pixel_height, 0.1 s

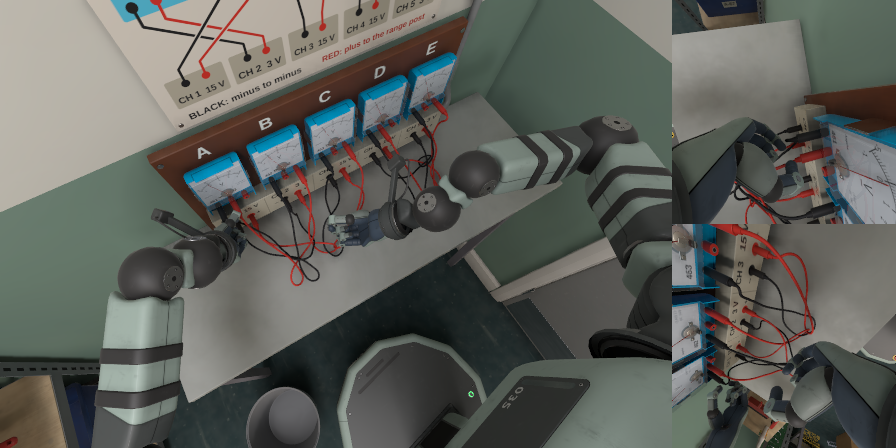R -23 587 233, -100 5 -3, 4 100 6, 11, tips 14 23 90, 14 56 91, 5 36 63, -8 34 56. L -192 615 254, 24 42 88, 29 -89 35, 9, tips 15 -25 91, 14 -56 91, 5 -36 64, -8 -34 57. Base. Camera 762, -1 93 38, 100 1 0

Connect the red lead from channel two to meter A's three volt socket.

R325225175500500500501t500500500i500500500m500500500r500500500 L237227151500500500499t500501500i500501500m500500499r500500499 B500500500
